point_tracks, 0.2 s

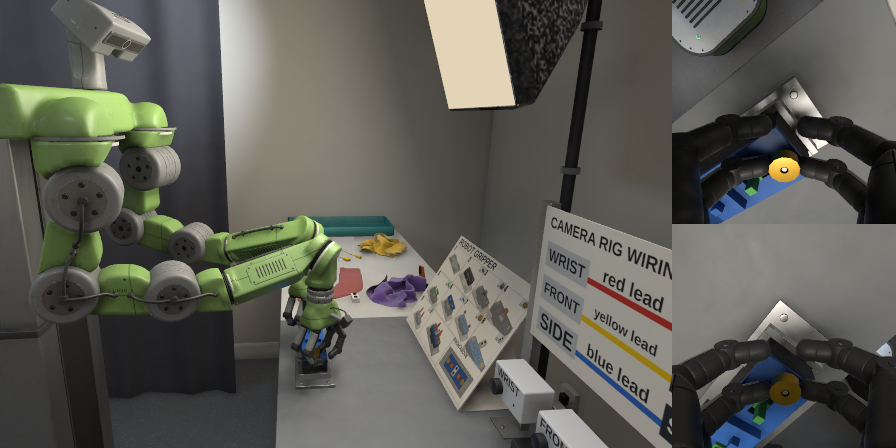R -37 311 1012, -2 97 24, -68 17 -71, 18, tips 19 -17 131, 18 17 131, -18 19 131, -18 -18 131. L -81 269 1173, -1 97 24, 52 -20 83, 17, tips 18 16 131, 18 -17 131, -18 -18 131, -18 19 131. Base. Camera 604, 2 -97 -25
0: (319.5, 309.9, 0.983)
1: (324.9, 354.8, 1.025)
2: (313.2, 361.2, 0.998)
3: (0.019, -0.017, 0.131)
4: (0.018, 0.017, 0.131)
5: (-0.018, 0.019, 0.131)
6: (-0.018, -0.018, 0.131)
10: (304.6, 281.6, 1.144)
11: (308.8, 321.0, 1.189)
12: (300.7, 326.5, 1.158)
13: (0.018, 0.016, 0.131)
14: (0.018, -0.017, 0.131)
15: (-0.018, -0.018, 0.131)
16: (-0.018, 0.019, 0.131)
base: (0.000, 0.000, 0.000)

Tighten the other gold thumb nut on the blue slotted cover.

0: (319.6, 309.8, 0.983)
1: (323.2, 355.7, 1.021)
2: (315.4, 360.0, 1.003)
3: (0.019, -0.012, 0.127)
4: (0.018, 0.005, 0.124)
5: (-0.018, 0.006, 0.124)
6: (-0.018, -0.006, 0.124)
10: (304.6, 281.6, 1.144)
11: (307.3, 322.1, 1.183)
12: (302.3, 325.5, 1.164)
13: (0.018, 0.011, 0.126)
14: (0.018, -0.004, 0.123)
15: (-0.018, -0.005, 0.123)
16: (-0.018, 0.006, 0.123)
